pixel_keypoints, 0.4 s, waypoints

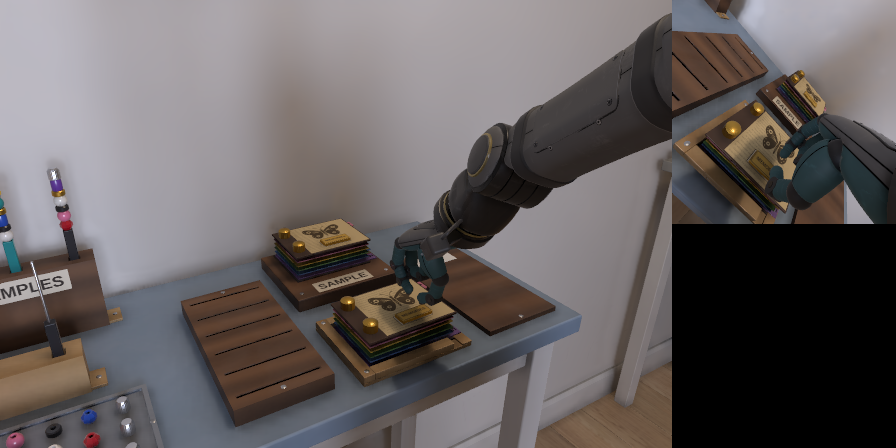R 96 87 609, 2 91 40, -50 -34 80, 5, tips 14 27 94, 15 53 95, 6 37 59. Base. Camera 399, -2 -92 -40

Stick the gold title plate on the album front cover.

R622398365634582347595546404t498476503i498523504m500500502 B500500500
